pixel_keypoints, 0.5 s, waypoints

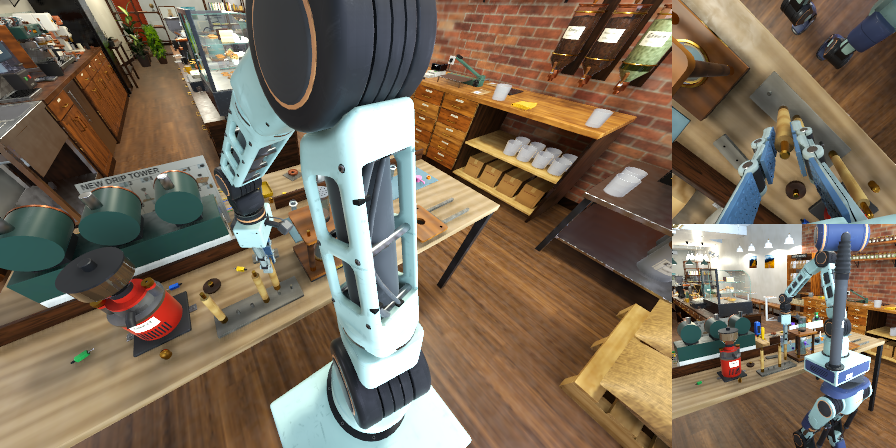R -191 110 635, 0 71 70, 0 70 -71, 21. Base. Head -32 45. Camera 723, 0 -71 -71

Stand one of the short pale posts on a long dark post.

R422394431436451435429461448 B500500500
